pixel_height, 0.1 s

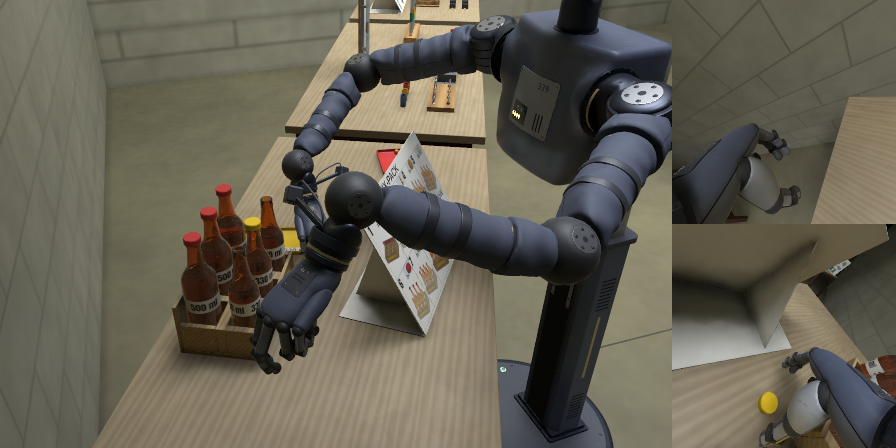R -49 850 1169, 0 100 0, 34 0 -94, 91, tips 15 -6 125, 24 100 126, 6 100 125, -10 40 66, -21 40 59. L -73 590 607, 0 100 0, 75 0 66, 44, tips 15 -17 125, 24 -76 126, 7 -77 125, -10 -40 66, -21 -39 59. Base. Camera 903, -1 54 84, 100 2 0

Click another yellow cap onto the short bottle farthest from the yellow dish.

R320264035500500500478t500511500i500489500m501487500r500500499l499500500 L289349313500500500501t500501500i500500500m500500500r500500499l500500500 B500500500
